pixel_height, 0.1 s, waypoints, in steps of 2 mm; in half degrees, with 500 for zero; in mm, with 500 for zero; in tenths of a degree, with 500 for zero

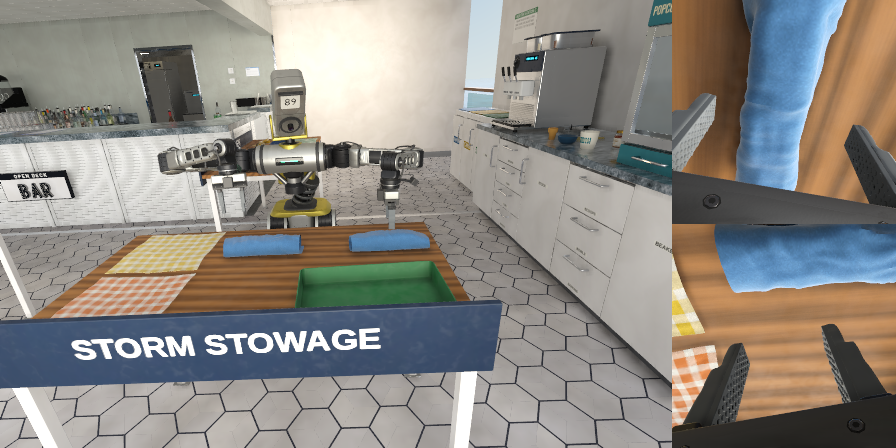R -378 395 1164, 3 98 -17, 99 0 15, 56. L 166 469 1171, 0 100 0, -5 0 -100, 99. Base. Camera 1377, -2 38 93, 100 6 0

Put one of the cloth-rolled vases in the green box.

R233208491500499500495 L389219453500500500501 B500500500
